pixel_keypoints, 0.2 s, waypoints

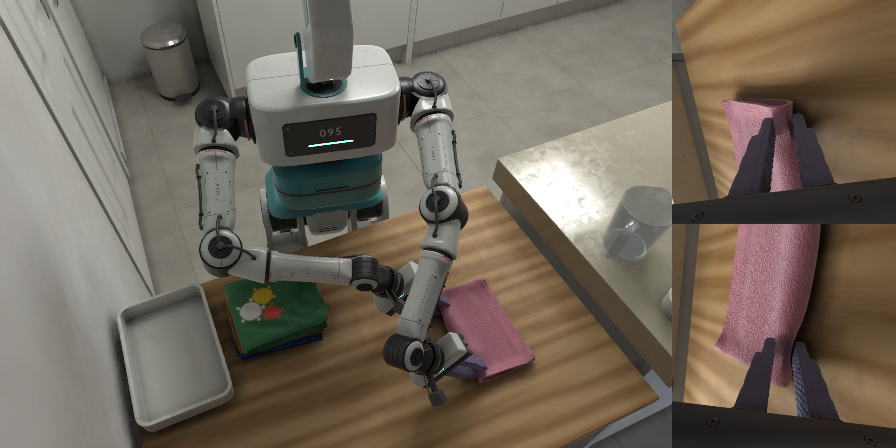R 249 196 1283, 73 36 58, -64 67 39, 21. L 309 320 1180, 70 29 65, -64 66 39, 21. Base. Camera 1952, -2 -63 -78

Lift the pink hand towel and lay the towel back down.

R569599500607613501597627499 L606704500632721499642708501 B500500500
